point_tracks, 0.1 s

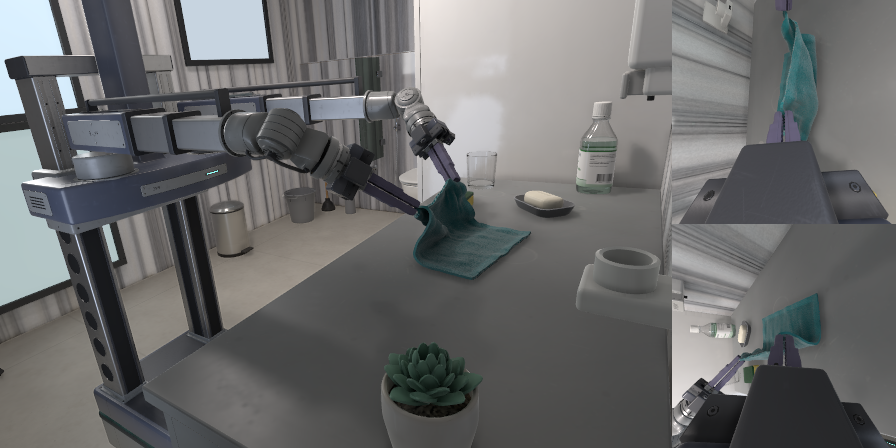R 122 -30 704, 86 44 28, -44 90 -5, 2. L 234 -92 858, 25 78 -57, -58 59 56, 3. Camera 1183, -8 -94 -32
0: (347.6, 170.5, 0.671)
1: (412.0, 198.7, 0.705)
2: (406.1, 210.8, 0.704)
10: (428.4, 137.5, 0.926)
11: (446.9, 181.0, 0.864)
12: (455.1, 173.7, 0.852)

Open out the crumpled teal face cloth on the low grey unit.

0: (342.4, 175.0, 0.687)
1: (402.9, 209.3, 0.720)
2: (393.5, 220.4, 0.726)
10: (421.3, 142.2, 0.932)
11: (437.2, 189.2, 0.882)
12: (444.7, 183.6, 0.870)
